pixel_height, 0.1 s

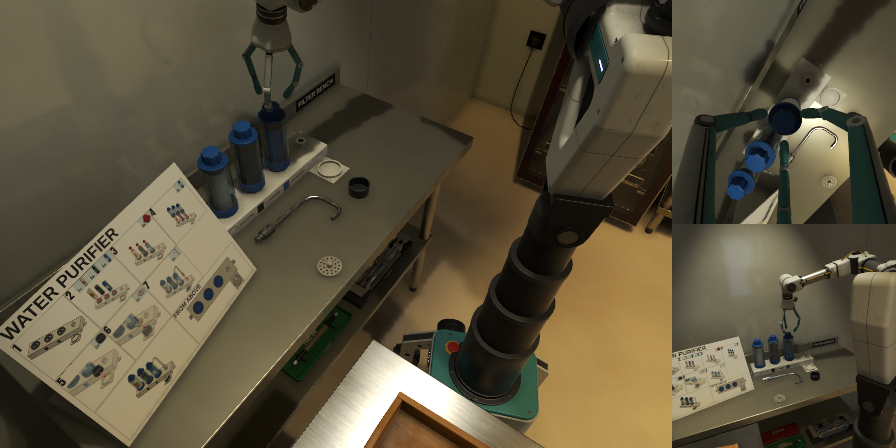R -149 638 973, -11 99 12, 83 16 -54, 57, tips 0 -35 199, 30 18 199, -30 18 199. Base. Camera 884, 0 74 67, 100 0 0

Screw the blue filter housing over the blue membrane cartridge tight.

R270104224486498488501t500500500i501501500m500500500 B500500500
